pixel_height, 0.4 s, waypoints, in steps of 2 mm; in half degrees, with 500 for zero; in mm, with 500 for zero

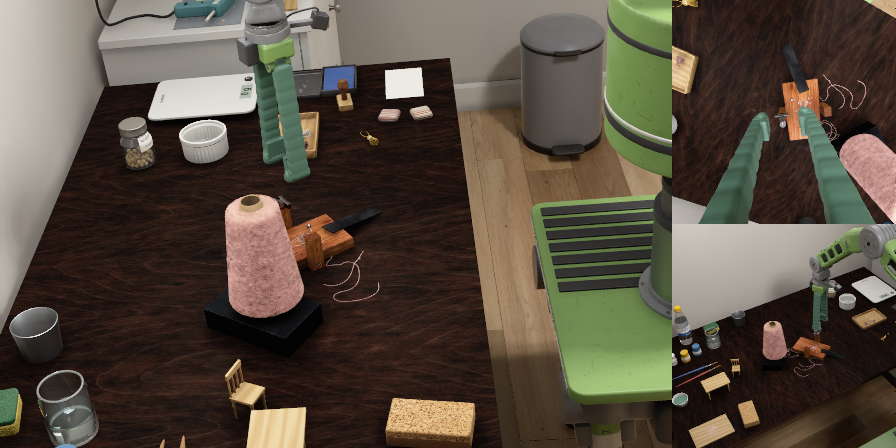R -177 916 1551, -1 100 0, 51 0 -86, 52. Camera 1824, -6 56 83, 99 10 0

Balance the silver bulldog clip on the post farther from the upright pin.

R292145465500500499500
